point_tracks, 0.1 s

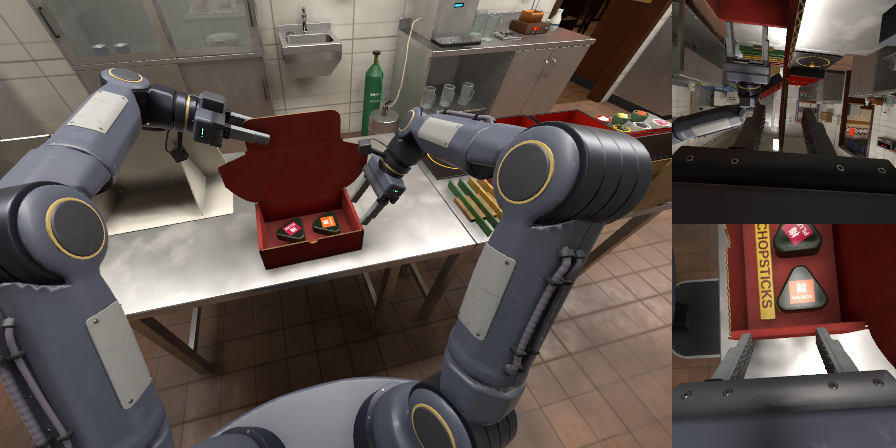R 59 -38 657, -50 67 55, -26 -72 65, 70. L -153 -188 553, 88 11 46, -25 -71 66, 40. Base. Camera 548, 0 -67 -74
0: (388.7, 169.4, 0.591)
1: (365.0, 220.7, 0.628)
2: (353.5, 195.7, 0.686)
10: (195.6, 114.8, 0.498)
11: (259.9, 124.9, 0.573)
12: (261.9, 139.1, 0.533)
base: (0.000, 0.000, 0.000)

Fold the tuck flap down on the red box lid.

0: (387.8, 171.3, 0.595)
1: (364.7, 222.5, 0.632)
2: (353.3, 197.5, 0.690)
10: (195.0, 114.7, 0.498)
11: (260.0, 129.2, 0.560)
12: (260.7, 134.0, 0.546)
